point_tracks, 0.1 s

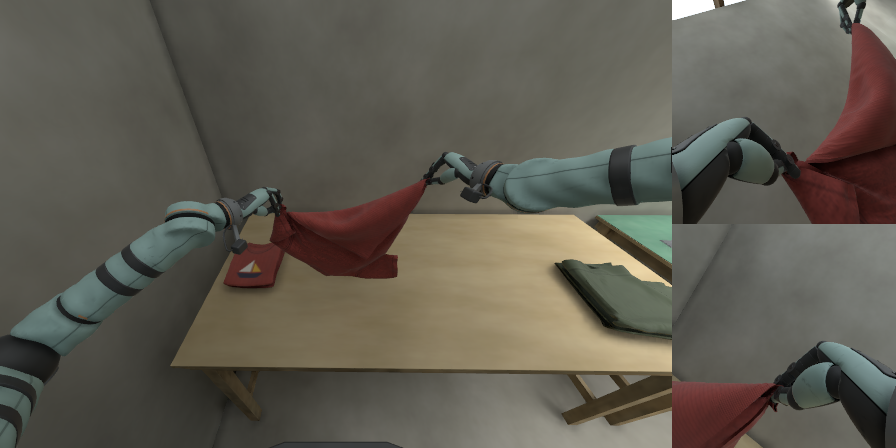R 209 -101 516, -44 28 85, -8 -96 27, 0, tips 11 36 105, 18 40 105, 3 42 106. L -145 -33 563, 37 26 89, -43 90 -9, 0, tips 9 -49 98, 16 -30 100, 3 -56 104. Base. Head 0 36. Camera 683, 0 -78 -62
0: (476.5, 150.3, 0.414)
1: (426.5, 183.3, 0.513)
2: (424.8, 175.5, 0.519)
3: (0.011, 0.036, 0.105)
4: (0.018, 0.040, 0.105)
5: (0.003, 0.042, 0.106)
10: (242.2, 191.1, 0.456)
11: (275.5, 213.3, 0.562)
12: (279.1, 206.2, 0.564)
13: (0.009, -0.049, 0.098)
14: (0.016, -0.030, 0.100)
15: (0.003, -0.056, 0.104)
base: (0.000, 0.000, 0.000)
head: (0.000, 0.627)

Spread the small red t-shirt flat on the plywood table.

0: (476.5, 150.3, 0.414)
1: (426.5, 183.3, 0.513)
2: (424.8, 175.4, 0.519)
3: (0.018, 0.071, 0.083)
4: (0.015, 0.017, 0.091)
5: (0.004, 0.029, 0.098)
10: (254.6, 202.3, 0.479)
11: (283.6, 224.1, 0.583)
12: (287.4, 217.4, 0.586)
13: (0.017, -0.067, 0.086)
14: (0.014, -0.017, 0.091)
15: (0.004, -0.049, 0.102)
